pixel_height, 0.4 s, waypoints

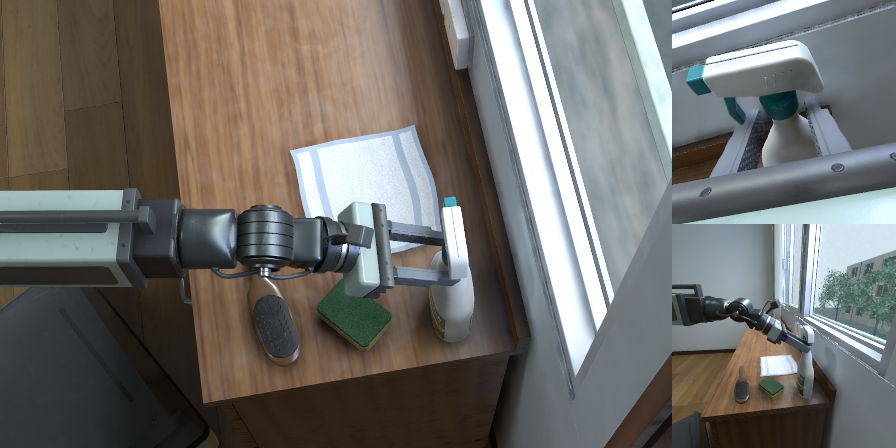R 52 1356 533, 85 52 8, 9 1 -100, 44. Camera 1557, -6 92 40, 100 7 0

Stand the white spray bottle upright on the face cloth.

R455257202
